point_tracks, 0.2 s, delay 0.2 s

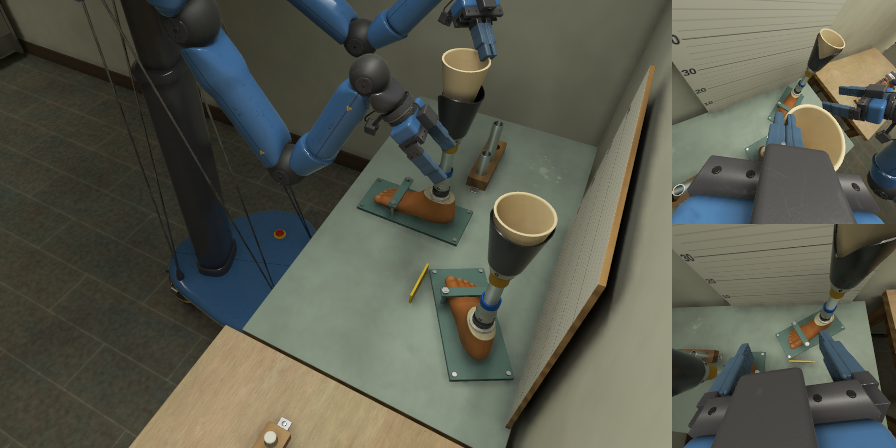R 211 -128 1005, 67 64 37, -32 70 -64, 94. L 321 -362 1073, 21 97 -12, -93 16 -34, 5. Base. Camera 1044, 0 -67 -74
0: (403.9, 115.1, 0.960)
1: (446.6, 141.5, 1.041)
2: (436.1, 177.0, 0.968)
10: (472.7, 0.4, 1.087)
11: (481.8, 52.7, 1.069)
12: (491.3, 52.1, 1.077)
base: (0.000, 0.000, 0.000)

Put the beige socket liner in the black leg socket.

10: (469.6, 15.5, 1.111)
11: (479.1, 66.8, 1.094)
12: (486.8, 66.3, 1.101)
